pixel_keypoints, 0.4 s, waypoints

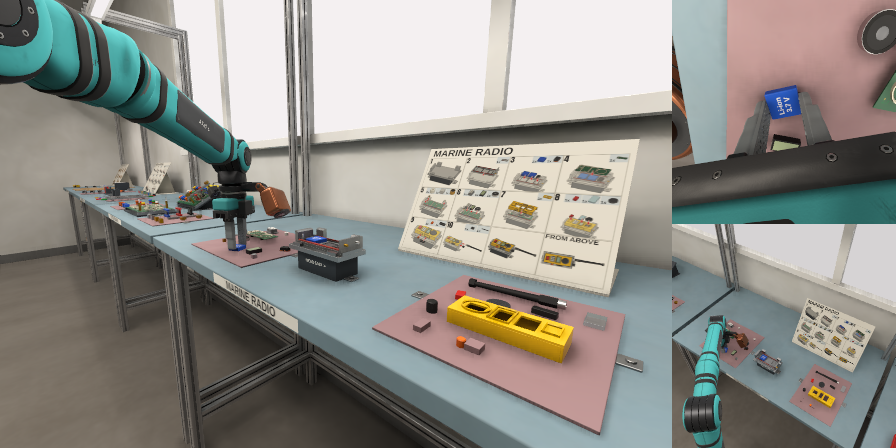R -262 50 820, 1 98 19, 34 -18 92, 33. Camera 216, -1 -98 -18

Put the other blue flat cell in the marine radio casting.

R402433475403505480408501471
